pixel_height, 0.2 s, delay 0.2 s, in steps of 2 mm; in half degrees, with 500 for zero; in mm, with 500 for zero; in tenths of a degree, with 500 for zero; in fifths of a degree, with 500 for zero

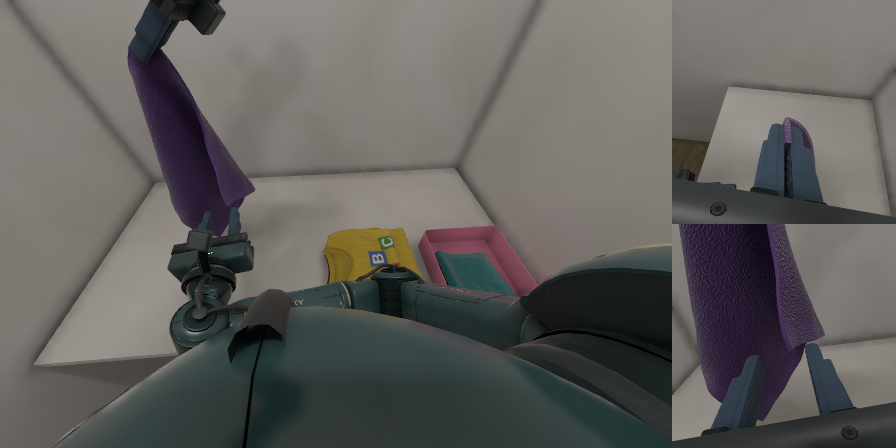R -217 318 284, -23 7 97, 97 -1 23, 37. L -258 80 374, -78 61 -13, -4 16 99, 3. Base. Head -14 50. Camera 1335, 0 77 64, 100 0 0

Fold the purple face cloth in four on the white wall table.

R224206508500500500500 L143048628500500500497 B500500500
